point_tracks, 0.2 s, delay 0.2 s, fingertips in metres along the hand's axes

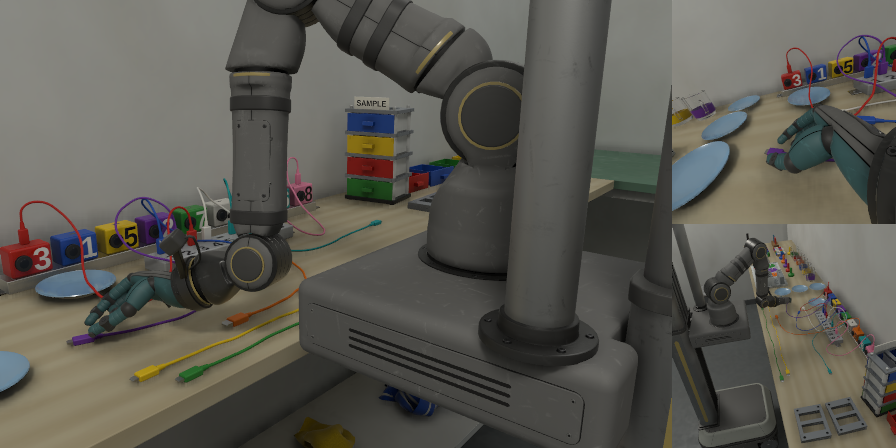R -288 119 709, -75 59 -28, -50 -23 84, 9, tips 13 24 105, 13 55 105, 5 36 63. Base. Camera 326, 0 -96 -26
0: (177.7, 260.8, 0.743)
1: (96.8, 326.5, 0.697)
2: (92.9, 317.4, 0.721)
3 thumb: (0.013, 0.024, 0.105)
4 index: (0.013, 0.055, 0.105)
5 middle: (0.005, 0.036, 0.063)
base: (0.000, 0.000, 0.000)

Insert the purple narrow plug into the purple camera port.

0: (172.8, 272.3, 0.750)
1: (92.7, 338.6, 0.703)
2: (88.7, 329.1, 0.728)
3 thumb: (0.013, 0.023, 0.105)
4 index: (0.012, 0.056, 0.105)
